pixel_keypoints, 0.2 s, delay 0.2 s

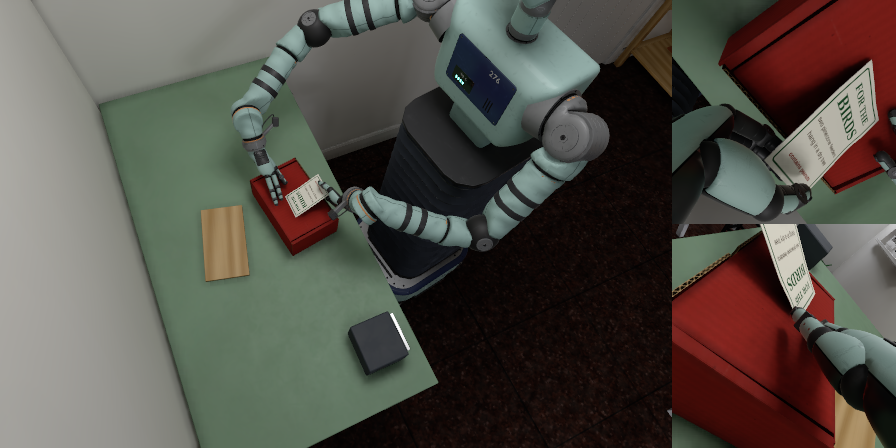R -195 -127 1323, -5 45 89, 39 83 -40, 26, tips 47 87 62, 22 121 81, 4 131 83. L -38 -102 1245, -71 -60 37, -15 -39 -91, 13, tips 13 -27 104, 18 -51 105, 4 -52 106. Base. Camera 1225, 7 -42 -91

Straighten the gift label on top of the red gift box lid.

R429396493430424493434440496t500500500i501500500m498491510 L539506461504455446505475473t500518501i500476499m500483500 B500500500
